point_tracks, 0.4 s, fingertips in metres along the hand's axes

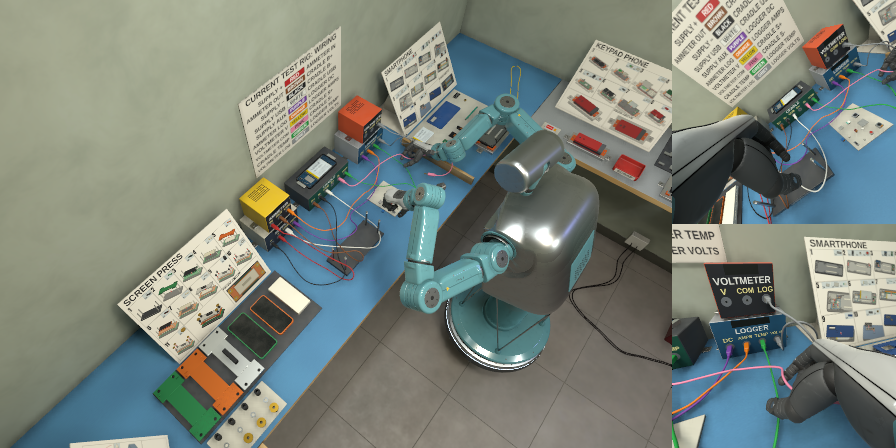R 277 -254 1850, -64 54 54, -25 -81 52, 13, tips 15 27 125, 15 66 126, 6 44 73. L 193 -42 1500, 3 51 86, 81 50 -32, 11, tips 15 -28 125, 15 -66 125, 6 -43 74. Base. Camera 1474, -1 -53 -85
0: (425.9, 140.9, 1.785)
1: (405.0, 163.0, 1.841)
2: (402.3, 157.0, 1.859)
3 thumb: (0.015, 0.027, 0.125)
4 index: (0.015, 0.066, 0.126)
5 middle: (0.006, 0.044, 0.073)
10: (397.3, 189.2, 1.397)
11: (398.0, 212.5, 1.495)
12: (389.9, 207.8, 1.505)
13 thumb: (0.015, -0.028, 0.125)
14 index: (0.015, -0.066, 0.125)
15 middle: (0.006, -0.043, 0.074)
base: (0.000, 0.000, 0.000)

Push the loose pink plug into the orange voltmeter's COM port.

0: (426.5, 139.7, 1.779)
1: (405.4, 161.9, 1.835)
2: (402.8, 155.9, 1.853)
3 thumb: (0.015, 0.028, 0.125)
5 middle: (0.006, 0.043, 0.074)
13 thumb: (0.014, -0.028, 0.124)
14 index: (0.015, -0.065, 0.125)
